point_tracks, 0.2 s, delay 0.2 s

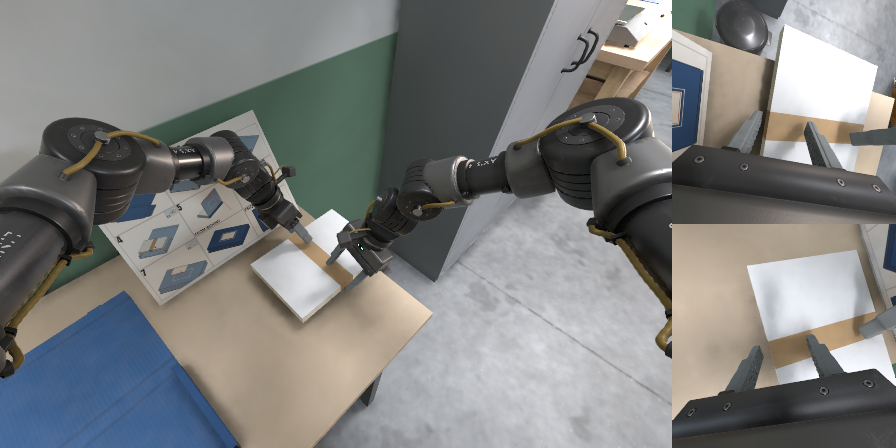R 13 109 741, -49 64 59, -62 -73 29, 62. L -92 22 822, 43 58 69, 63 35 -69, 60. Base. Head 0 48. Camera 1510, 0 -67 -74
0: (370.0, 238.8, 0.670)
1: (352.2, 286.0, 0.729)
2: (329.5, 257.8, 0.753)
10: (270.9, 201.6, 0.739)
11: (307.2, 237.9, 0.794)
12: (289.4, 226.1, 0.849)
base: (0.000, 0.000, 0.000)
head: (-0.001, 0.839)

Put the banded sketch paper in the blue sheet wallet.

0: (364.9, 237.2, 0.681)
1: (347.7, 283.7, 0.740)
2: (325.5, 256.0, 0.764)
10: (274.9, 206.6, 0.737)
11: (311.1, 242.6, 0.793)
12: (292.9, 230.5, 0.848)
